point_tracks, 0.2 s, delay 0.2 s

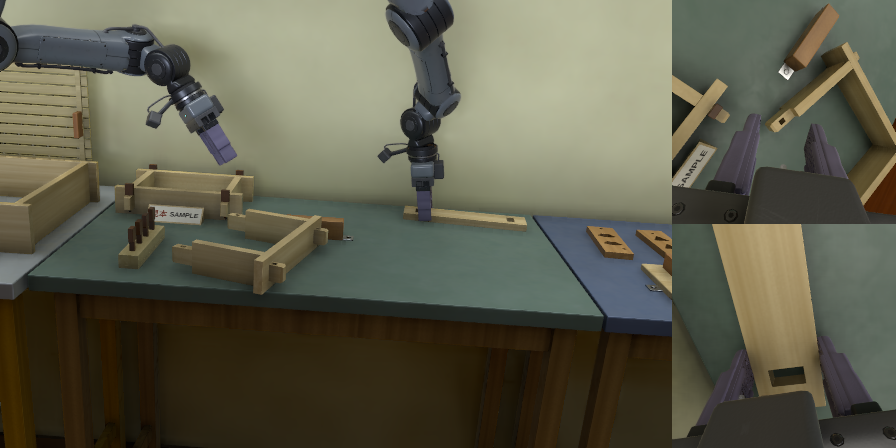R 206 -32 1612, 10 93 36, -16 37 -91, 59. L -223 -137 1411, 51 84 20, 38 -1 -93, 42. Base. Camera 484, 6 -95 -31
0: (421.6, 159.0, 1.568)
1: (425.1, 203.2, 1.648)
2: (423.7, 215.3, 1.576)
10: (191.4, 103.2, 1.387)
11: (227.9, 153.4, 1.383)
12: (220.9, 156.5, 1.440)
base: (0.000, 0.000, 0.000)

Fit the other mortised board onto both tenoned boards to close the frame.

0: (421.7, 152.9, 1.563)
1: (425.2, 198.2, 1.638)
2: (423.9, 208.6, 1.575)
10: (192.9, 102.2, 1.388)
11: (230.3, 151.7, 1.383)
12: (222.8, 155.4, 1.440)
